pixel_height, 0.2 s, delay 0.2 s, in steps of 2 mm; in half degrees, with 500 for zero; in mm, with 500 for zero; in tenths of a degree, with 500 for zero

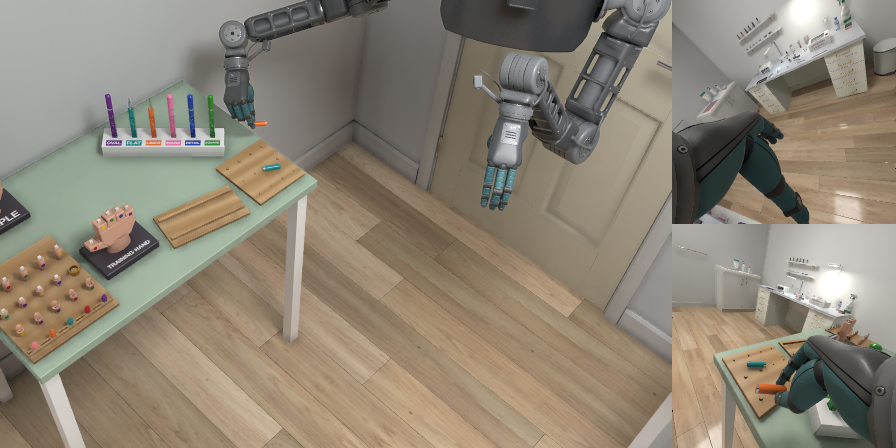R -115 1463 1583, 31 92 -23, -20 -17 -97, 0, tips 13 35 124, 20 56 126, 7 44 65, -10 41 57. L 392 1165 1124, 0 100 0, 19 0 98, 96, tips 15 12 123, 21 -106 124, 4 -106 125, -13 -107 122. Base. Camera 2301, 5 76 65, 100 -7 0

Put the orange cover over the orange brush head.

R250118425500501502501t506515495i499483493m500501498r500501499 L489180568 B500500500
